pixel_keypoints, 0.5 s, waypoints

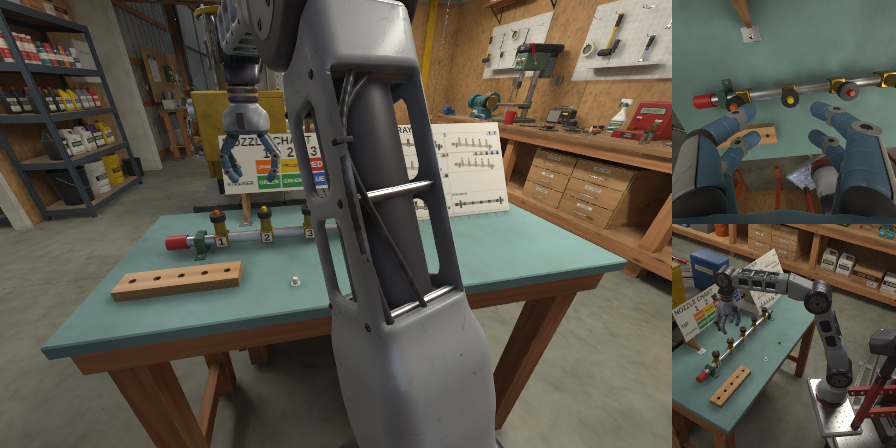R -189 -116 599, -1 89 45, 100 -4 9, 59, tips 18 -38 146, 18 37 147, -18 38 146, -18 -37 147. Base. Head -47 27. Camera 366, 0 -89 -46

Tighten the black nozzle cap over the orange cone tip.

R429319490416406486454403496t500500500i500500500m500500500 B500500500
